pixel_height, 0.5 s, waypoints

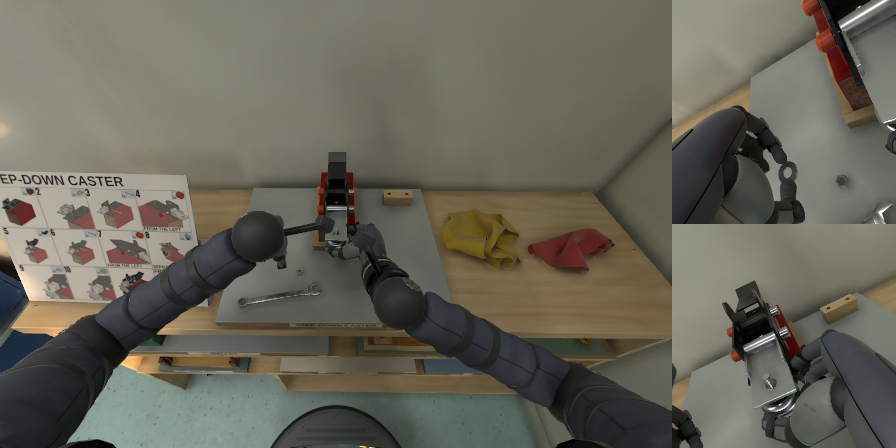R 3 466 348, -71 53 46, 55 1 83, 25, tips 15 19 124, 15 72 125, 6 45 63, -10 42 56, -22 42 51. L -124 506 343, 0 100 0, 26 0 -97, 11, tips 17 -25 106, 18 -58 108, 7 -44 67, -10 -41 60, -21 -40 54. Base. Head 0 50. Camera 606, 0 77 64, 100 0 0

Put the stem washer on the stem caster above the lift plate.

R336238141500500500484t502518496i503480495m500500500r500500501l500500500 L283242137500476500497t499499499i500503498m500500501r500500500l500500501 B500500500 E499500
